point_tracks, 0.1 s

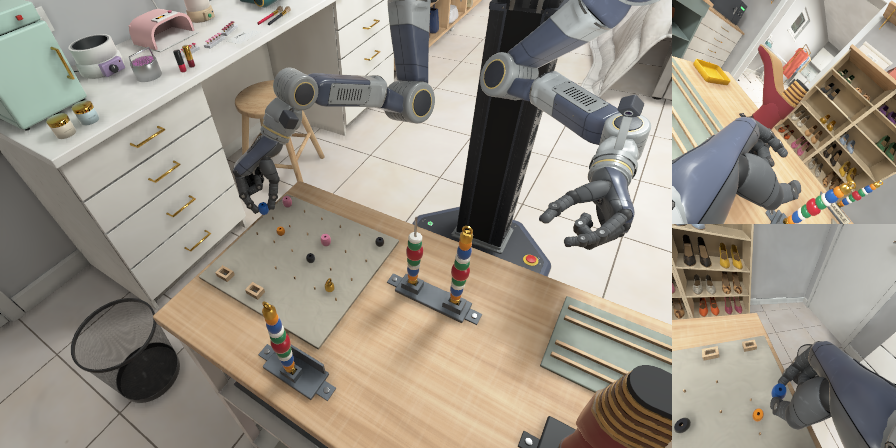R -149 -38 866, 17 90 39, -97 22 -9, 7, tips 15 31 124, 16 62 125, 6 44 64, -10 42 57, -22 41 52. L 330 6 624, -91 41 -4, -32 -65 68, 21, tips 16 -21 125, 15 -72 125, 7 -44 74, -10 -40 66, -22 -39 60. Base. Camera 652, -9 -70 -71
0: (246.6, 146.4, 0.819)
1: (267.9, 202.6, 0.867)
2: (254.9, 205.5, 0.864)
3: (0.015, 0.031, 0.124)
4: (0.016, 0.062, 0.125)
5: (0.006, 0.044, 0.064)
6: (-0.010, 0.042, 0.057)
7: (-0.022, 0.041, 0.052)
10: (633.0, 193.8, 0.628)
11: (551.0, 218.3, 0.638)
12: (570.3, 237.0, 0.610)
13: (0.016, -0.021, 0.125)
14: (0.015, -0.072, 0.125)
15: (0.007, -0.044, 0.074)
16: (-0.010, -0.040, 0.066)
17: (-0.022, -0.039, 0.060)
base: (0.000, 0.000, 0.000)

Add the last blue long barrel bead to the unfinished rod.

0: (259.4, 140.0, 0.784)
1: (280.1, 198.8, 0.833)
2: (270.1, 201.3, 0.831)
3: (0.015, 0.038, 0.122)
4: (0.017, 0.056, 0.124)
6: (-0.011, 0.042, 0.057)
7: (-0.021, 0.040, 0.053)
10: (633.0, 193.8, 0.628)
11: (550.9, 218.3, 0.638)
12: (570.4, 237.0, 0.610)
14: (0.015, -0.071, 0.125)
15: (0.007, -0.044, 0.073)
17: (-0.021, -0.039, 0.060)
